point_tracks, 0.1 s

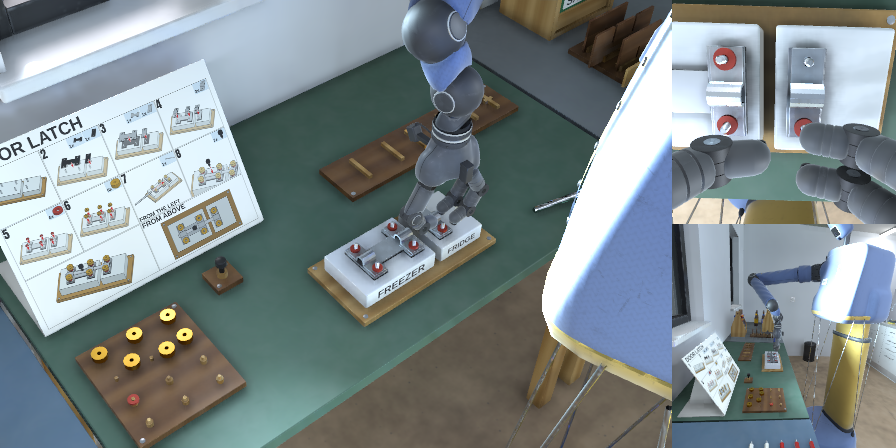R 170 -5 1452, -1 71 70, 80 -42 43, 17, tips 0 -21 159, 15 19 160, -15 19 160. Base. Camera 1111, 1 -71 -71
0: (445.8, 164.8, 1.368)
1: (429.9, 224.6, 1.444)
2: (446.9, 215.2, 1.460)
3: (0.000, -0.021, 0.159)
4: (0.015, 0.019, 0.160)
5: (-0.015, 0.019, 0.160)
base: (0.000, 0.000, 0.000)

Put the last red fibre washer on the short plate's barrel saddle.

0: (419.7, 170.8, 1.341)
1: (403.7, 230.5, 1.418)
2: (423.7, 222.7, 1.432)
4: (0.015, 0.020, 0.160)
5: (-0.015, 0.020, 0.160)
